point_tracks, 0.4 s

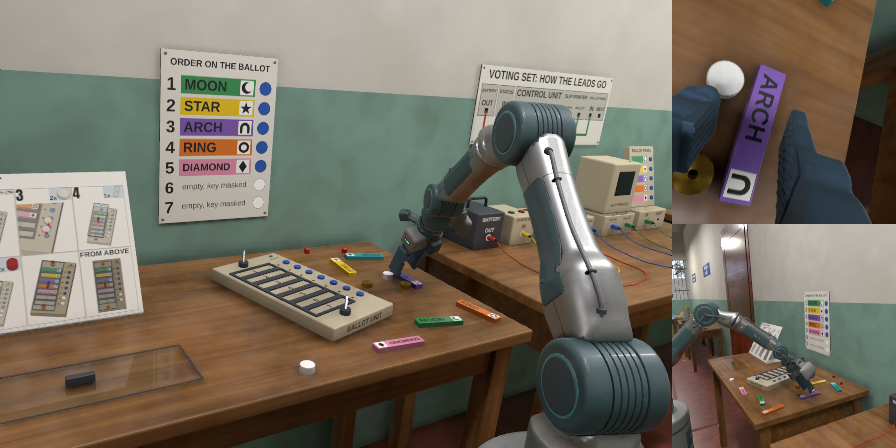R 194 101 1507, -20 62 76, 83 -30 46, 43. Base. Camera 551, 10 -95 -28
0: (424.9, 233.9, 1.416)
1: (400.6, 266.0, 1.492)
2: (419.6, 257.9, 1.522)
base: (0.000, 0.000, 0.000)

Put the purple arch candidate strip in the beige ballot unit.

0: (424.6, 236.3, 1.418)
1: (402.4, 267.5, 1.498)
2: (417.8, 261.0, 1.521)
